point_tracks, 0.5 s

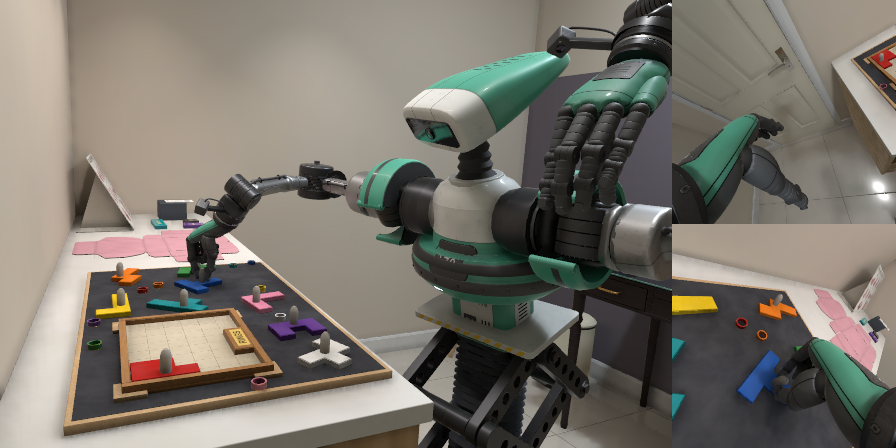R -305 113 1136, -5 99 15, -86 -12 50, 4, tips 15 32 124, 16 59 126, 7 44 74, -10 40 66, -22 39 59. L 244 -28 493, -4 99 16, 77 -7 63, 96, tips 15 12 123, 21 -106 124, 4 -106 125, -13 -107 122, -28 -104 102. Base. Camera 348, 4 -99 -16
0: (201.3, 220.7, 1.118)
1: (205.0, 273.7, 1.130)
2: (197.3, 271.9, 1.142)
3: (0.015, 0.032, 0.124)
4: (0.016, 0.059, 0.126)
5: (0.007, 0.044, 0.074)
6: (-0.010, 0.040, 0.066)
7: (-0.022, 0.039, 0.059)
10: (597.2, 68.6, 0.473)
11: (607.0, 192.7, 0.529)
12: (552.3, 196.4, 0.456)
13: (0.015, 0.012, 0.123)
14: (0.021, -0.106, 0.124)
15: (0.004, -0.106, 0.125)
16: (-0.013, -0.107, 0.122)
17: (-0.028, -0.104, 0.102)
base: (0.000, 0.000, 0.000)

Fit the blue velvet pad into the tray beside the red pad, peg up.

0: (200.8, 214.0, 1.102)
1: (204.1, 267.6, 1.116)
2: (197.1, 266.3, 1.125)
3: (0.016, 0.045, 0.120)
4: (0.018, 0.047, 0.122)
5: (0.007, 0.044, 0.069)
6: (-0.010, 0.040, 0.061)
7: (-0.020, 0.040, 0.055)
10: (596.7, 68.8, 0.474)
11: (606.6, 192.9, 0.529)
12: (551.8, 196.7, 0.456)
